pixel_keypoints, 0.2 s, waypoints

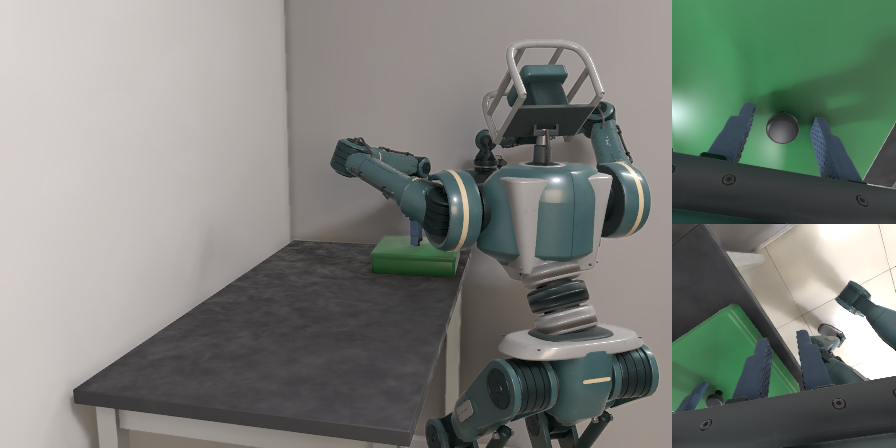R 430 -36 1970, 1 98 20, 85 10 -52, 26. L 234 43 1966, 1 98 20, 29 -19 94, 56. Base. Camera 1300, -1 -98 -20

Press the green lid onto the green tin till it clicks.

R647419500 L581442493583499494578508493 B500500500
